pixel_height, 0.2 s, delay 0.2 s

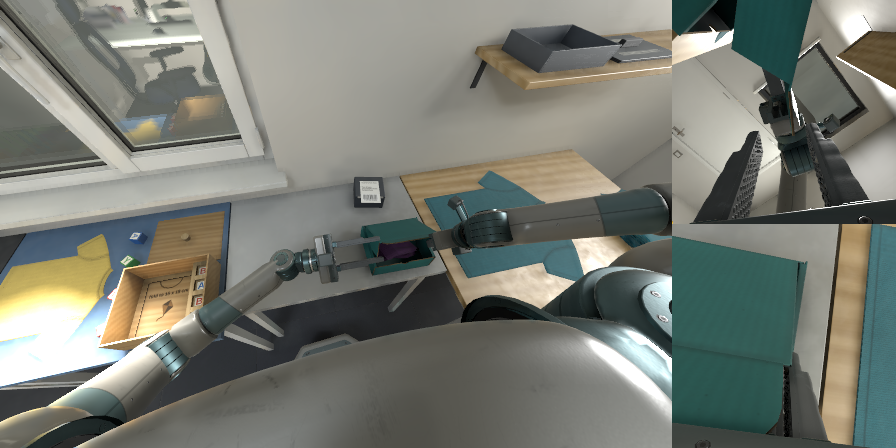R 312 640 354, -5 92 38, 98 -3 21, 3. L 112 549 285, 98 -13 12, -18 -52 84, 45. Base. Head -15 56. Camera 747, 0 83 56, 100 0 0

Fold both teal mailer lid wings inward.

R431242104499500499503 L384243210504503501497 B500500500
